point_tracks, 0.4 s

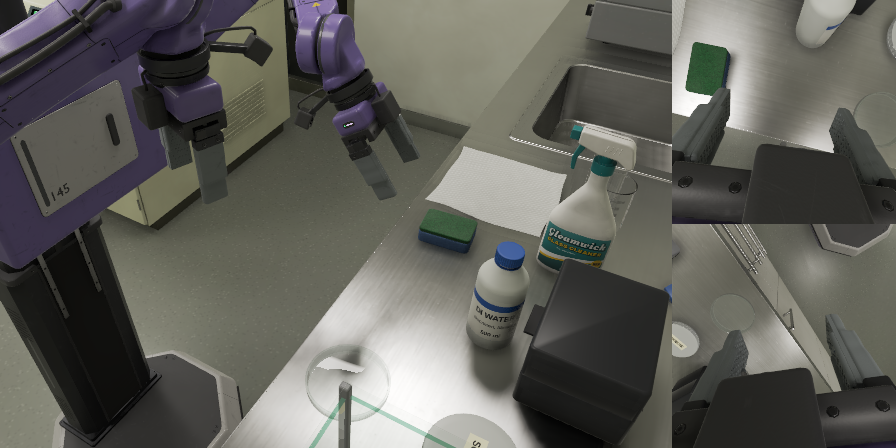R -161 -59 656, -1 76 65, -62 -51 59, 74. L 91 -79 846, 50 78 37, -42 59 -69, 94. Camera 708, 0 -76 -65
0: (177.1, 74.3, 0.579)
1: (215.2, 191.1, 0.628)
2: (176.3, 153.5, 0.684)
10: (357.0, 100.0, 0.802)
11: (382.6, 191.2, 0.807)
12: (408.9, 150.5, 0.886)

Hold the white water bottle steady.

0: (222.2, 94.0, 0.581)
1: (219.0, 212.3, 0.625)
2: (248.9, 167.6, 0.691)
10: (354.1, 162.5, 0.821)
11: (397.9, 244.4, 0.805)
12: (420.2, 198.7, 0.886)
